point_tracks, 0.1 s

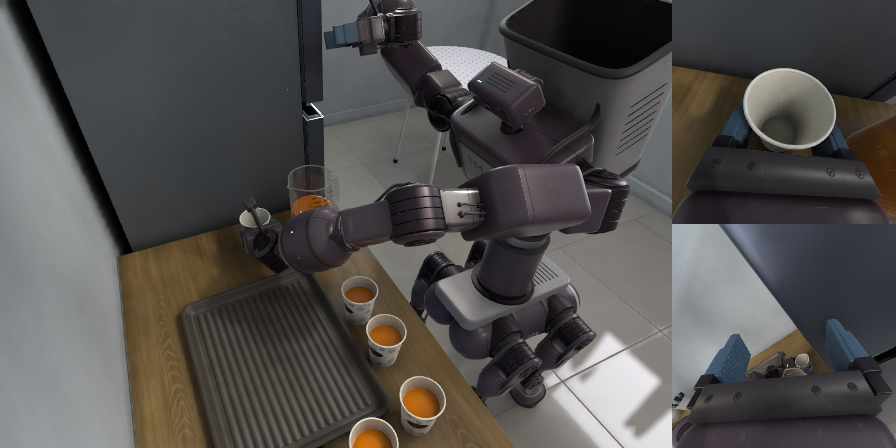R -3 -421 977, -96 22 -15, -21 -29 93, 94. L -202 14 1101, -40 -29 87, 91 -27 32, 68. Camera 777, 0 -76 -65
0: (383.7, 28.7, 0.995)
1: (339.1, 33.7, 0.924)
2: (328.5, 39.4, 1.030)
10: (268.2, 244.1, 0.997)
11: (272.4, 223.8, 1.115)
12: (239.1, 233.3, 1.087)

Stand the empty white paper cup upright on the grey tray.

0: (383.8, 28.7, 0.995)
1: (339.1, 33.7, 0.924)
2: (328.5, 39.4, 1.030)
10: (268.2, 244.0, 0.997)
11: (271.3, 224.1, 1.115)
12: (240.2, 232.9, 1.088)
